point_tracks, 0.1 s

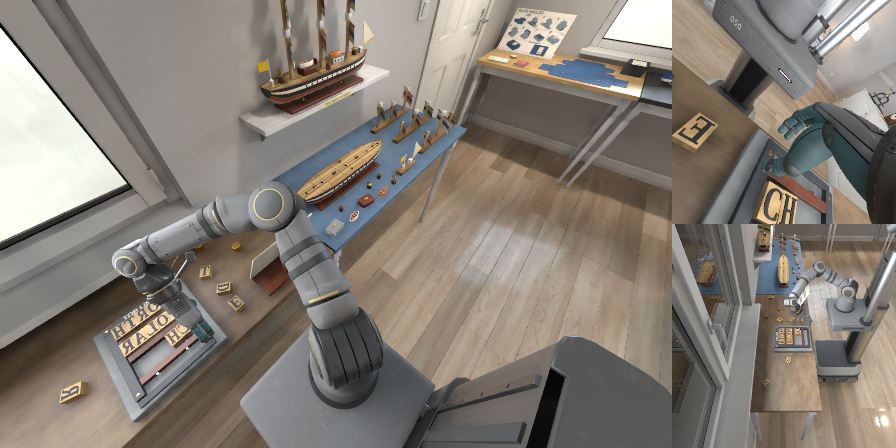R -319 244 611, 0 65 76, 68 55 -48, 42, tips 13 12 105, 18 66 105, 4 66 105. Base. Head -48 50. Camera 696, 0 -65 -76
0: (179.2, 303.5, 0.520)
1: (197.2, 314.7, 0.626)
2: (208.2, 334.0, 0.596)
3: (0.013, 0.012, 0.105)
4: (0.018, 0.066, 0.105)
5: (0.004, 0.066, 0.105)
base: (0.000, 0.000, 0.000)
head: (-0.843, 0.865)

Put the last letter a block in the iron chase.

0: (182.2, 298.8, 0.528)
1: (199.8, 309.3, 0.636)
2: (209.7, 330.9, 0.602)
3: (0.013, 0.010, 0.105)
4: (0.018, 0.069, 0.105)
5: (0.004, 0.069, 0.105)
head: (-0.842, 0.864)
